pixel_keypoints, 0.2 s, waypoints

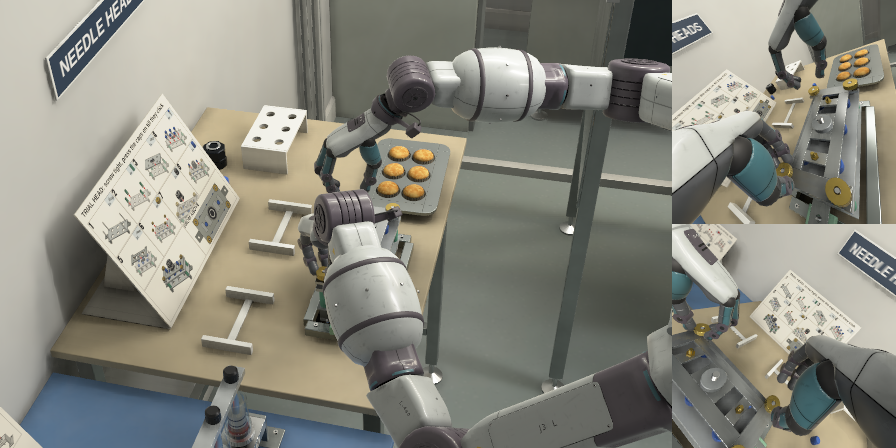R 28 -80 1935, 1 76 65, -100 2 -1, 39, tips 22 28 153, 34 88 154, 9 87 154. L -21 87 1801, 2 77 64, 49 55 -68, 18, tips 20 -39 153, 34 -76 154, 8 -78 154. Base. Camera 1349, -3 -77 -64

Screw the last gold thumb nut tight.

R514386511525456511502457511t500507500i500495500m501493500 L486494500491573503485562497t493476491i498511496m500510496 B500500500
